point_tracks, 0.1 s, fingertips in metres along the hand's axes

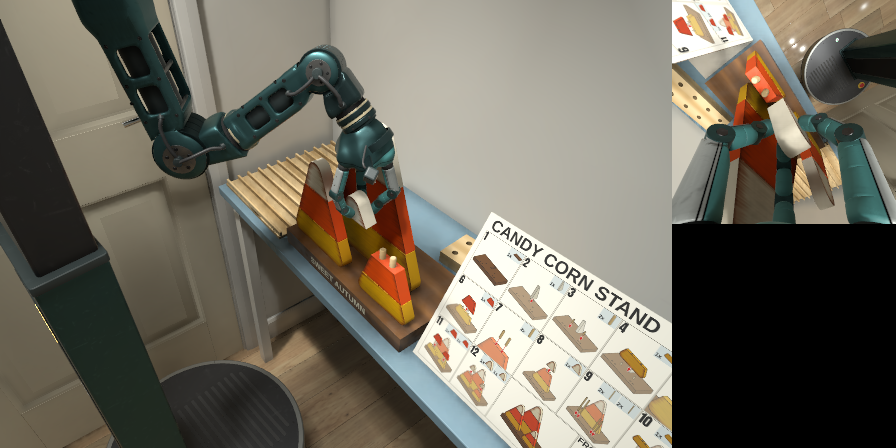R 48 -35 871, 2 77 64, -89 -27 36, 25, tips 0 -19 150, 24 14 153, -14 8 149. Base. Camera 780, -2 -78 -63
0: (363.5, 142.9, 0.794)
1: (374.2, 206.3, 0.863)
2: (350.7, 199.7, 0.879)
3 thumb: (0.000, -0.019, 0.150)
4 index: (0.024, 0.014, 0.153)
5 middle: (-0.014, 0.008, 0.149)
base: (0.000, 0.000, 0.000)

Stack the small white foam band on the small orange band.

0: (386.9, 166.5, 0.794)
1: (389.9, 226.7, 0.866)
2: (373.9, 221.5, 0.877)
3 thumb: (0.000, -0.014, 0.147)
4 index: (0.006, 0.004, 0.145)
5 middle: (-0.006, 0.003, 0.145)
